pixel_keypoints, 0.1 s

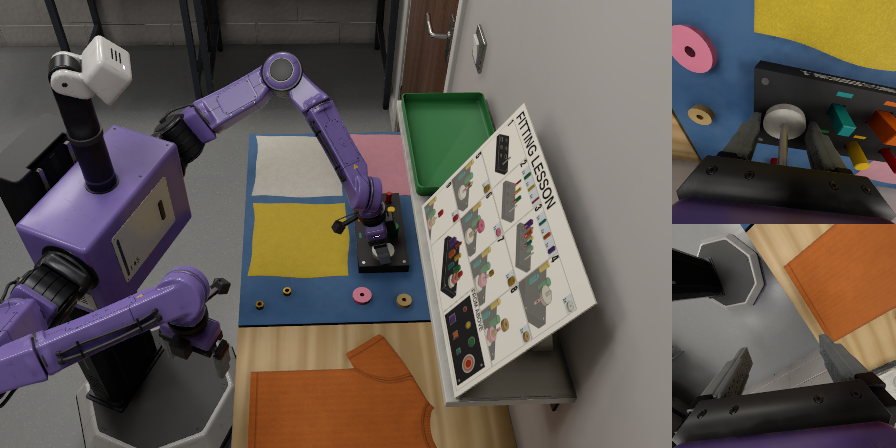R -255 251 1259, -2 66 75, 92 30 -23, 94. L 121 61 1707, 26 63 73, -5 -75 66, 63. Base. Camera 1367, 2 -66 -75

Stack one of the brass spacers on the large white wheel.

L536486497544512499548554496
